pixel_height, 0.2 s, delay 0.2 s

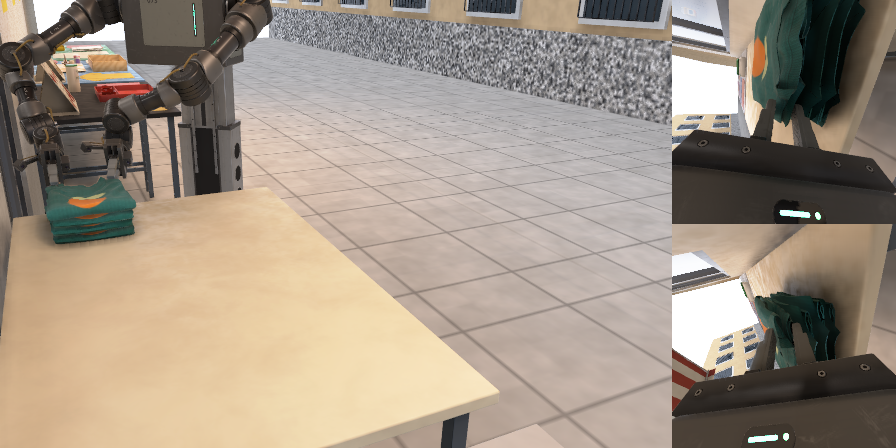R -746 497 1533, 39 37 -84, -16 93 34, 24. L -614 497 1595, 17 37 -91, -7 93 36, 24. Base. Camera 583, 0 36 93, 100 -1 0

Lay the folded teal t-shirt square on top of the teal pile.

R053183087500500500501 L110177087500500500501 B500500500
